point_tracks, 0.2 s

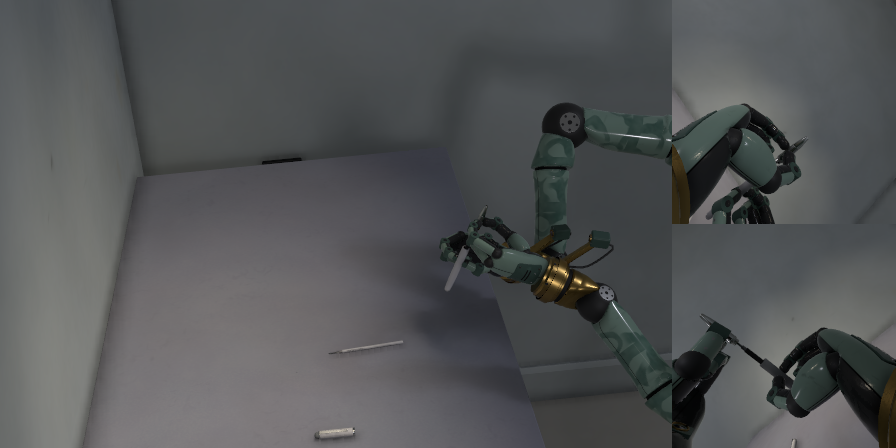R 171 55 1583, -46 30 -84, -83 -47 29, 0, tips 15 28 91, 16 46 91, 6 37 58. L 193 -5 1545, -56 -71 42, 74 -21 64, 0, tips 15 -29 91, 16 -45 91, 5 -37 57. Camera 1022, -8 -86 -50
0: (485.0, 236.0, 1.684)
1: (461.9, 265.5, 1.580)
2: (449.4, 258.5, 1.586)
3: (0.015, 0.028, 0.091)
4: (0.016, 0.046, 0.091)
5: (0.006, 0.037, 0.058)
10: (530.3, 283.1, 1.494)
11: (479.9, 217.6, 1.551)
12: (470.3, 220.6, 1.538)
13: (0.015, -0.029, 0.091)
14: (0.016, -0.045, 0.091)
15: (0.005, -0.037, 0.057)

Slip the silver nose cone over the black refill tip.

0: (484.9, 236.0, 1.684)
1: (461.7, 265.5, 1.580)
2: (449.5, 258.6, 1.586)
3: (0.015, 0.035, 0.088)
4: (0.017, 0.041, 0.088)
10: (526.8, 286.6, 1.497)
11: (478.1, 220.8, 1.555)
12: (468.2, 223.6, 1.543)
13: (0.015, -0.031, 0.090)
14: (0.016, -0.043, 0.090)
